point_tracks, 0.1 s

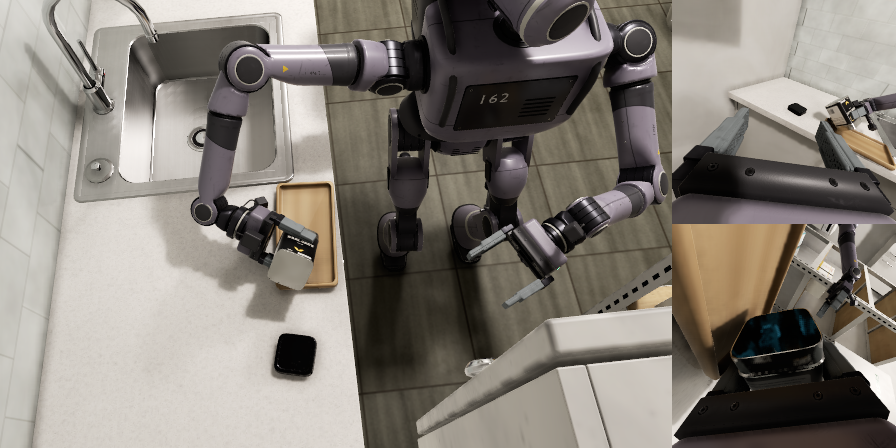R -71 62 1070, 89 45 -4, 39 -81 -45, 78. L 277 95 942, -85 51 -10, -51 -79 32, 94. Camera 1063, -2 -43 -90
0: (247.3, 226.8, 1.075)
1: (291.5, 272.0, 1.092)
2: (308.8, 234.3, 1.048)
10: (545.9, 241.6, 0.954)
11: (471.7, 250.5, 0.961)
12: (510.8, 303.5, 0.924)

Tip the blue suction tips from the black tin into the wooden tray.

0: (246.6, 226.8, 1.073)
1: (292.2, 269.9, 1.088)
2: (307.9, 235.2, 1.052)
10: (546.1, 241.5, 0.954)
11: (471.9, 250.4, 0.961)
12: (511.0, 303.3, 0.924)
